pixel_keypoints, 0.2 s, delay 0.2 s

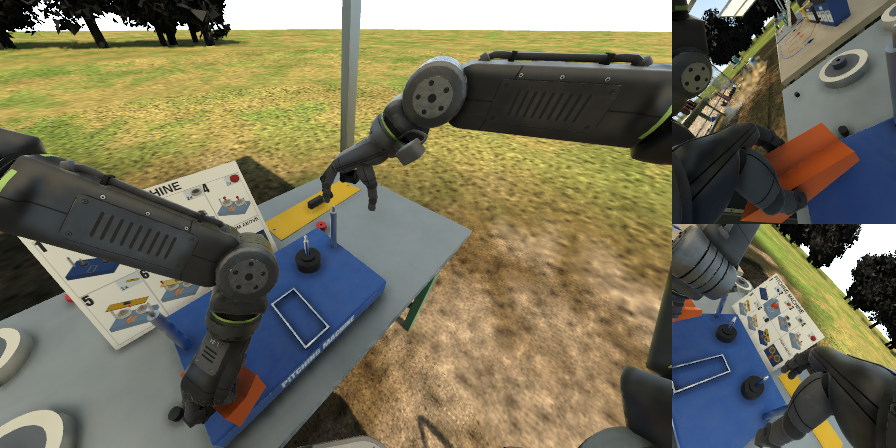R 24 -43 405, 0 75 66, -93 -25 28, 70, tips 13 -2 104, 20 81 106, 5 81 105, -8 34 56, -18 33 50. L -165 234 332, 0 75 66, 47 -58 66, 48, tips 13 -9 104, 20 -70 105, 5 -70 105, -9 -36 47, -18 -35 42. Base. Camera 544, 0 -75 -66

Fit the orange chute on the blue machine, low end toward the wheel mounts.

R516362500538471498489455502t500500500i500500500m500500500r500500500l500500499 L354688499403707486374763515t502469493i499517498m500516496r500500500l500500500 B554488384
